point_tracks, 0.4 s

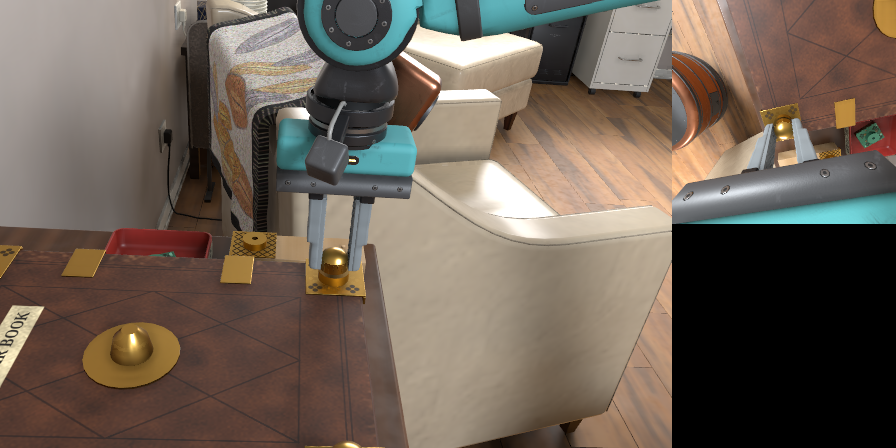R -1 27 578, -8 85 52, -100 -5 -7, 24. Camera 1184, 8 -85 -52
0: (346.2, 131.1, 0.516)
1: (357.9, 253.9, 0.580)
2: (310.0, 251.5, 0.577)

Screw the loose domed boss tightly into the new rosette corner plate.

0: (345.5, 132.8, 0.517)
1: (339.7, 259.4, 0.573)
2: (327.4, 248.4, 0.586)
